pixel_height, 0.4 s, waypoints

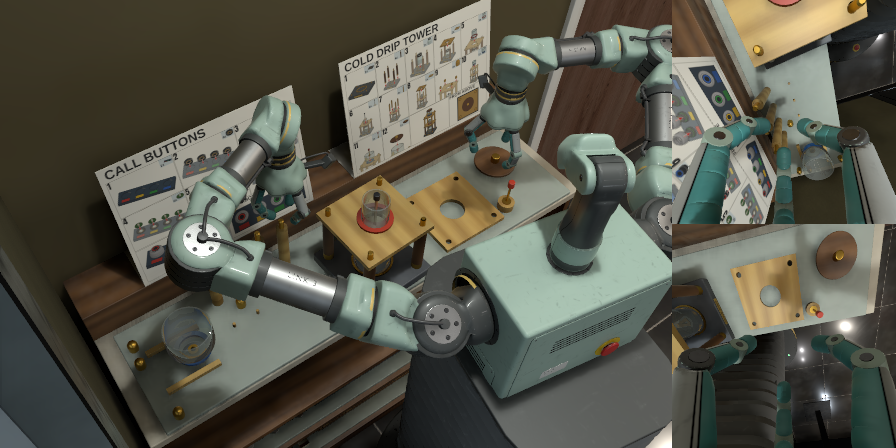R 336 1081 1038, 0 100 0, 99 0 -12, 70, tips 0 -43 147, 37 22 146, -37 21 146. L -99 1071 864, 1 100 1, 72 0 -70, 36, tips 0 26 146, 23 -13 147, -22 -13 146. Base. Camera 1345, 0 79 61, 100 0 0

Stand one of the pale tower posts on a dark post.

R495148265500500500501i500500500m500500500 L203247210500481501499t500499500i500500500m500500500 B500500500
